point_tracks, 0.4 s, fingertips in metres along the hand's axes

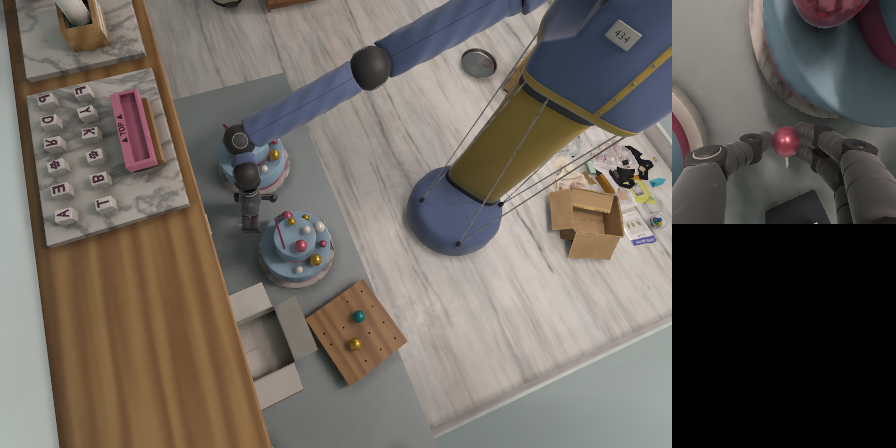R -288 -14 1252, -12 49 86, -1 87 -50, 27, tips 0 -25 176, 15 23 177, -15 25 178. Base. Camera 1262, 7 -33 -94
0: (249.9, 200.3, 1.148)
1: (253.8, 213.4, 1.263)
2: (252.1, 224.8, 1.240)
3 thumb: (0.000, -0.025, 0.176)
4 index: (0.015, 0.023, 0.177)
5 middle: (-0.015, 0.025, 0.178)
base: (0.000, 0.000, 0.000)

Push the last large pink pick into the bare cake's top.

0: (249.1, 198.3, 1.137)
1: (252.9, 213.5, 1.248)
2: (251.7, 221.3, 1.232)
3 thumb: (0.000, -0.010, 0.170)
4 index: (0.015, 0.012, 0.174)
5 middle: (-0.015, 0.010, 0.173)
